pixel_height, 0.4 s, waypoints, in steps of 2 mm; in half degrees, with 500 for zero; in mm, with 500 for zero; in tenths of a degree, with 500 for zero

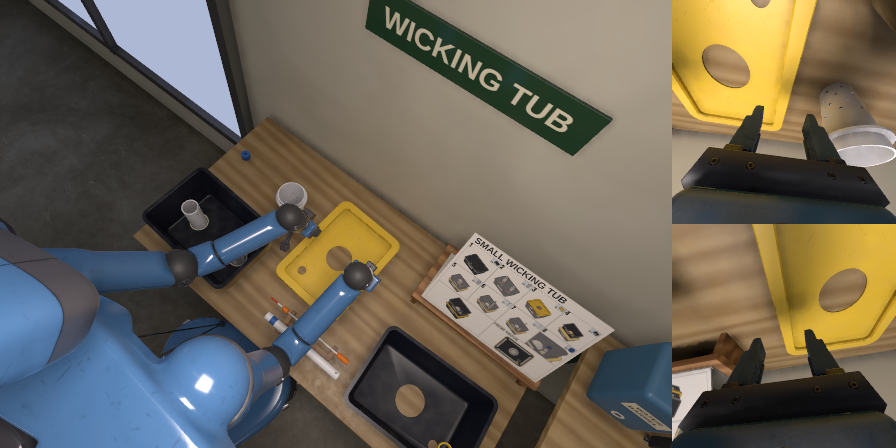R 178 1216 353, 25 93 28, -75 0 66, 56. L -8 1215 519, 25 93 28, -74 0 67, 56. Base. Camera 2045, 6 91 40, 100 -6 0

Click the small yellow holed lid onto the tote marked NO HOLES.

R364279379 L310232379 B500500500
